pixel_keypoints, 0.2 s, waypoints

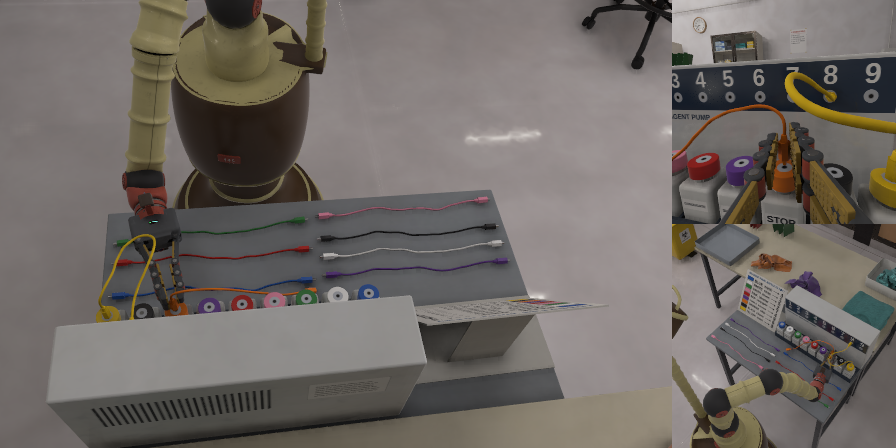R -305 130 1130, 34 79 -51, -93 23 -27, 14. Base. Camera 1904, 8 -56 -82

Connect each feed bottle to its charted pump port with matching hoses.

R323526503342602501330606504 B500500500
